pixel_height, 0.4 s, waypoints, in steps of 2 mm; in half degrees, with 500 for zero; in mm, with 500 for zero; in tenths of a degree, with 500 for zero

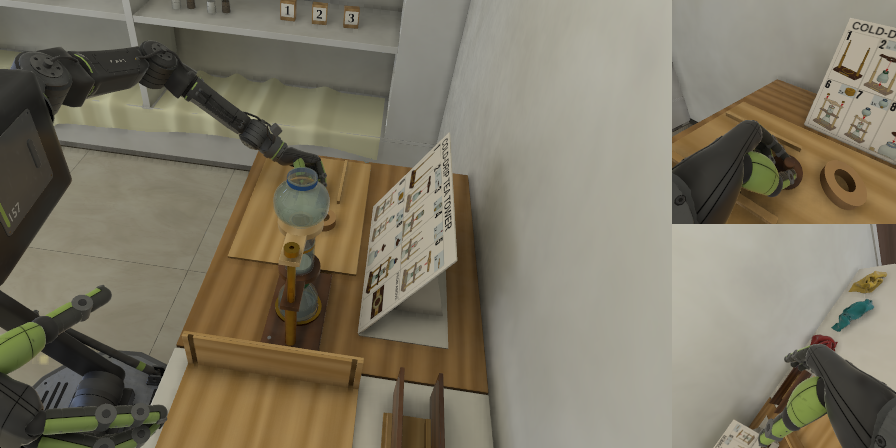R -154 393 247, 73 29 62, 54 33 -78, 96, tips 15 -12 123, 21 106 124, 4 106 125, -13 107 122, -28 104 102. L 11 886 1087, 41 65 -64, -84 0 -54, 4, tips 16 -33 125, 15 -61 126, 6 -44 72, -10 -40 64, -21 -39 57. Base. Camera 1699, 5 68 73, 100 -7 0

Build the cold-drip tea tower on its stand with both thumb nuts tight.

R122355653i500500500r500500500 L317180423500500500496t500493498i501508498m500500495r500500495l500499496 B500500500
